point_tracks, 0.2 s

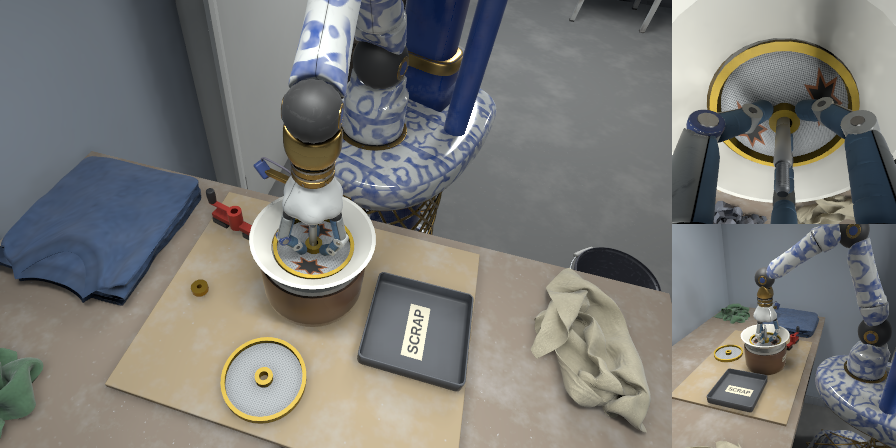R -37 29 718, -4 65 76, 87 -35 34, 24, tips 0 -20 147, 17 10 146, -18 10 146. Base. Camera 1507, 4 -65 -76
0: (312.1, 188.6, 0.627)
1: (299.9, 246.1, 0.711)
2: (324.4, 236.2, 0.726)
3: (0.000, -0.020, 0.147)
4: (0.017, 0.010, 0.146)
5: (-0.018, 0.010, 0.146)
base: (0.000, 0.000, 0.000)

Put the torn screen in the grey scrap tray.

0: (312.1, 188.9, 0.628)
1: (305.1, 244.2, 0.715)
2: (319.4, 238.4, 0.723)
3: (0.000, -0.003, 0.139)
4: (-0.001, -0.001, 0.135)
5: (0.001, -0.001, 0.135)
